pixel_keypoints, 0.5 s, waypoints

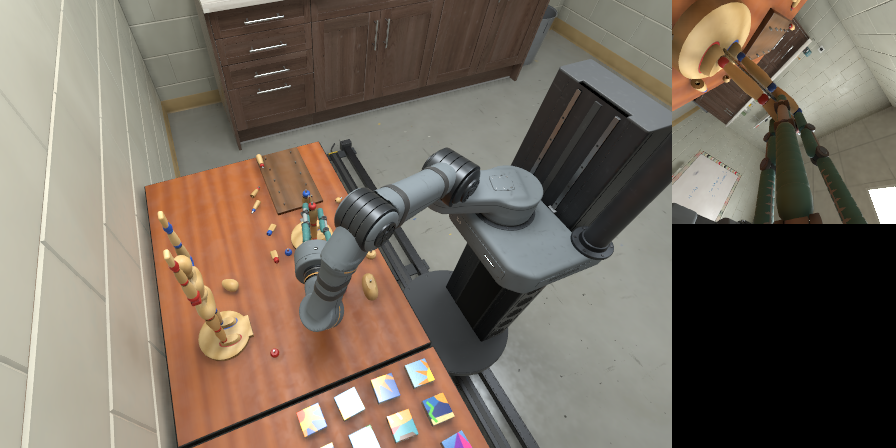R -66 -26 995, -12 -69 71, -99 8 -10, 34. Base. Camera 920, 0 -61 -79

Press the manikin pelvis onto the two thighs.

R478534500491481501457485497
